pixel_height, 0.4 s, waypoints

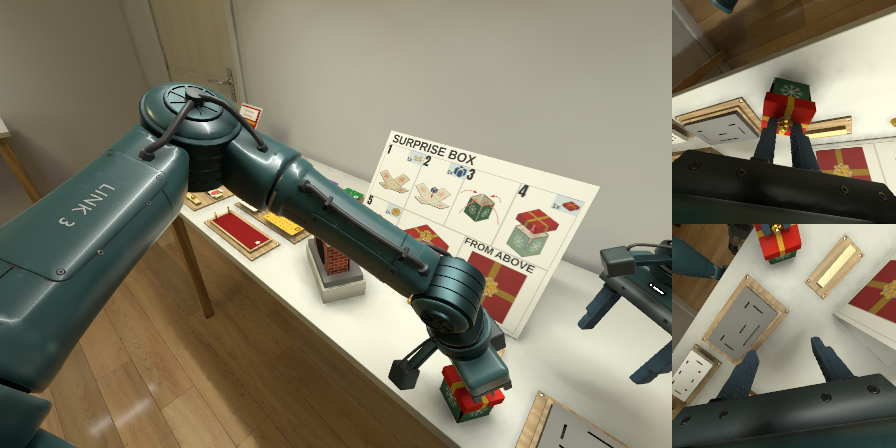R 371 369 248, -14 99 -3, -18 0 98, 70. L 197 431 241, 40 91 9, -22 0 98, 19. Base. Camera 508, 0 57 82, 100 0 0

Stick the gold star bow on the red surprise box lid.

R614345138500500500500 L473376074500500500526
